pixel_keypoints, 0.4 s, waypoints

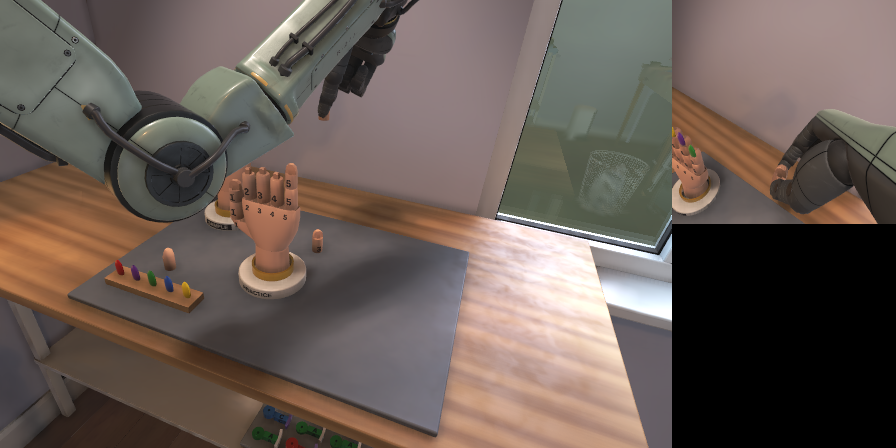R -15 -201 675, -39 75 54, 20 -50 84, 2, tips 19 42 148, 21 73 150, 8 54 76, -13 51 67. Base. Camera 1206, 6 -85 -52

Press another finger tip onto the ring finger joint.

R520213500489322503491318497t502520493i503481493m500500500r500500500 B472500500
